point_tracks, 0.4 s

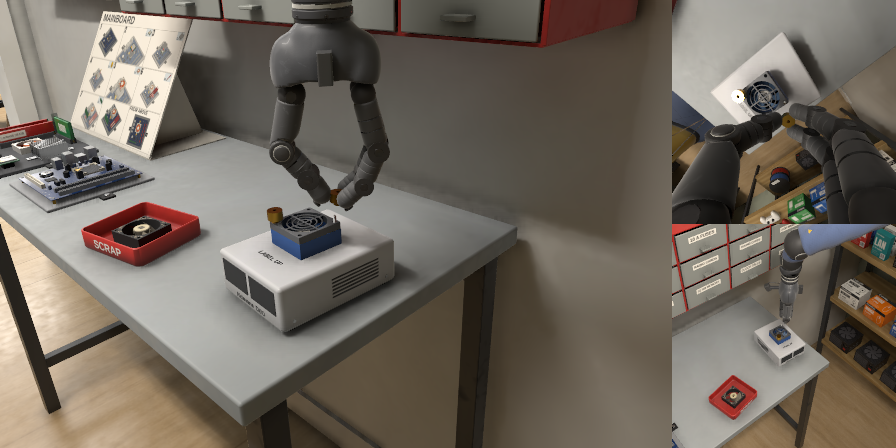R -4 -42 642, 5 90 44, 100 -5 -1, 6, tips 0 -13 176, 15 16 177, -15 15 178. Base. Camera 1140, -5 -90 -43
0: (325.3, 76.4, 0.589)
1: (319.7, 185.8, 0.642)
2: (342.9, 184.6, 0.642)
3: (0.000, -0.013, 0.176)
4: (0.015, 0.016, 0.177)
5: (-0.015, 0.015, 0.178)
base: (0.000, 0.000, 0.000)

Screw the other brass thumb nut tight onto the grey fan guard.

0: (322.2, 87.6, 0.607)
1: (319.5, 193.0, 0.660)
2: (337.0, 192.1, 0.660)
3: (0.000, -0.007, 0.174)
4: (0.015, 0.012, 0.176)
5: (-0.015, 0.010, 0.177)
